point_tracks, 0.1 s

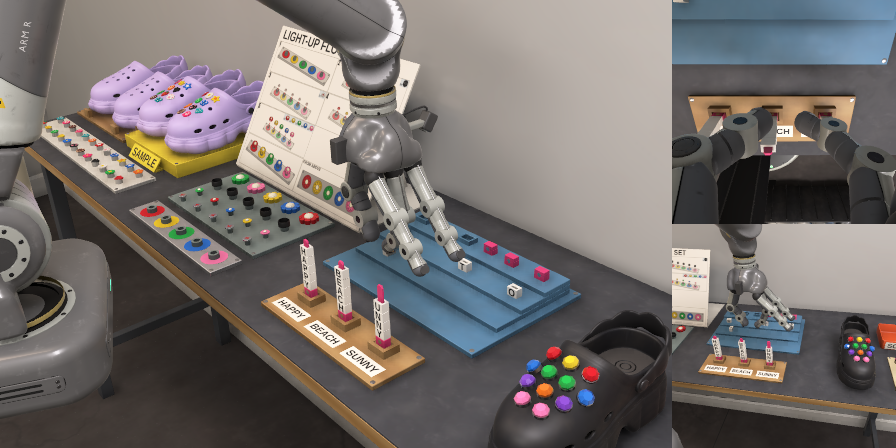R 60 12 1139, 7 89 45, 55 34 -76, 19, tips 0 -22 176, 30 122 160, 0 20 178, -30 125 157. Base. Camera 666, -7 -89 -45
0: (374.7, 149.8, 1.085)
1: (370.9, 226.8, 1.154)
2: (387.7, 236.7, 1.124)
3: (0.000, -0.022, 0.176)
4: (0.030, 0.122, 0.160)
5: (0.000, 0.020, 0.178)
6: (-0.030, 0.125, 0.157)
base: (0.000, 0.000, 0.000)

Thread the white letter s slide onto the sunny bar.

0: (377.8, 151.8, 1.141)
1: (374.1, 224.6, 1.211)
2: (390.0, 234.4, 1.181)
3: (0.000, -0.023, 0.176)
4: (0.030, 0.125, 0.156)
6: (-0.030, 0.125, 0.156)
